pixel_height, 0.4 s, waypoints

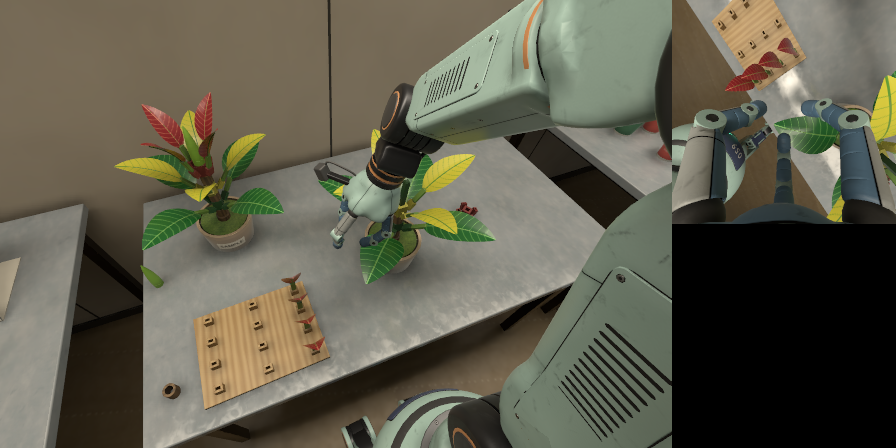R 25 479 339, -31 95 -5, 63 25 73, 46, tips 0 -31 146, 27 16 147, -27 15 147. Base. Head -20 53. Camera 811, 0 80 60, 100 0 0

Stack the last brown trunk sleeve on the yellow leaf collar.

R283285289493488500500t500500500i500500500m500500500 B500500500
